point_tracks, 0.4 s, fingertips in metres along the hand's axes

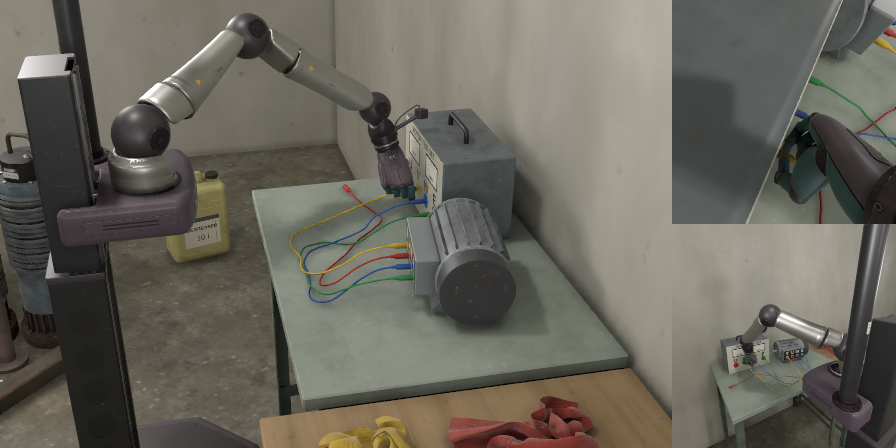R 180 -77 2204, 26 53 81, 19 79 -58, 0, tips 17 36 106, 19 55 108, 6 45 62, -10 43 56, -22 42 51. Base. Camera 1010, -2 -89 -46
0: (398.5, 163.0, 2.107)
1: (407.3, 188.4, 2.210)
2: (409.3, 194.7, 2.198)
3 thumb: (0.017, 0.036, 0.106)
4 index: (0.019, 0.055, 0.108)
5 middle: (0.006, 0.045, 0.062)
6 ring: (-0.010, 0.043, 0.056)
7 little: (-0.022, 0.042, 0.051)
base: (0.000, 0.000, 0.000)

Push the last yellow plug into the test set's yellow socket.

0: (404.8, 161.2, 2.110)
1: (413.4, 186.4, 2.213)
2: (415.5, 192.8, 2.202)
3 thumb: (0.021, 0.060, 0.088)
4 index: (0.025, 0.030, 0.087)
5 middle: (0.006, 0.044, 0.063)
6 ring: (-0.011, 0.042, 0.056)
7 little: (-0.022, 0.042, 0.050)
